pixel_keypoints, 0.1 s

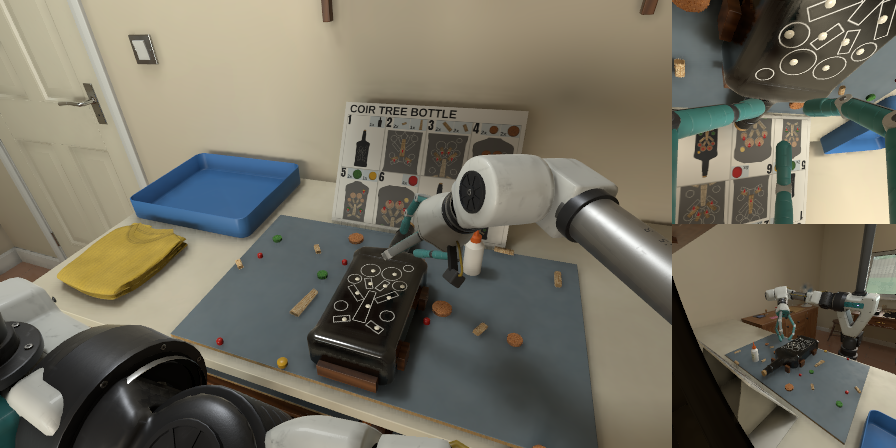R 123 37 722, -20 25 95, -85 -53 -4, 39, tips 0 -26 200, 22 13 199, -23 13 199. Camera 576, -7 -83 -55

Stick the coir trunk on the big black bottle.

R565489512564534505528529499t500499501i501501500m498501500
